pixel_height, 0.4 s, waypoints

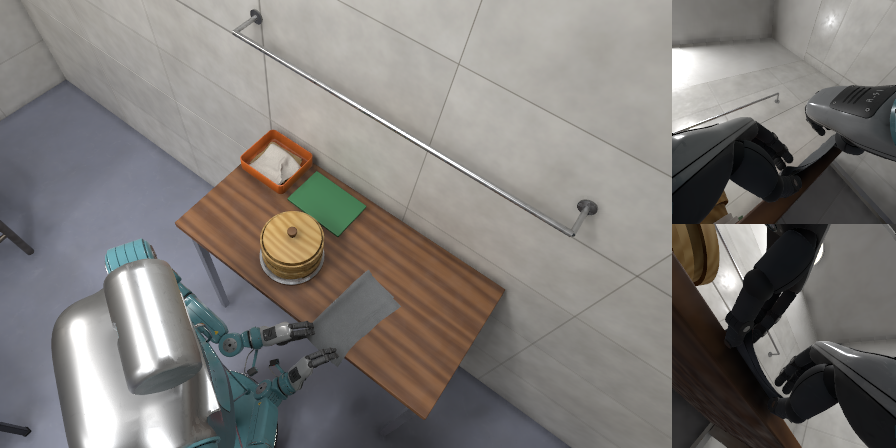R 65 1368 344, 90 14 41, 13 -99 6, 17, tips 16 32 124, 21 64 125, 4 64 125. L -7 1363 407, 82 53 22, -51 85 -13, 19, tips 16 -29 124, 21 -63 125, 4 -63 125. Base. Camera 1372, 5 87 50, 100 -6 0

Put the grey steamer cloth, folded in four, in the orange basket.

R330355004500500500489t500504500i500493500m500492500 L307332008500500500489t499495500i500507500m500508500
